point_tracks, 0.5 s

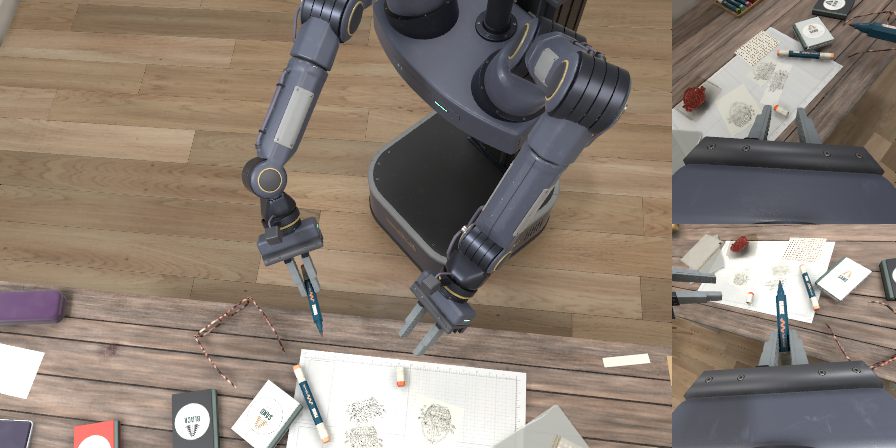R -49 116 1293, 34 89 31, -94 33 10, 15. L 139 208 1255, -49 76 42, -51 -64 57, 36. Camera 1342, -8 -43 -90
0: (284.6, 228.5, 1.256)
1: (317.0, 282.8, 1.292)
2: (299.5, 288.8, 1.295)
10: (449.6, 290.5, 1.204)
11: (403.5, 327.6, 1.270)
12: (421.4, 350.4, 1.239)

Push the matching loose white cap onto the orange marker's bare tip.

0: (281.3, 227.8, 1.256)
1: (310.0, 283.5, 1.292)
2: (299.9, 286.7, 1.295)
10: (428.9, 289.0, 1.210)
11: (393.1, 335.9, 1.271)
12: (418.6, 352.3, 1.248)
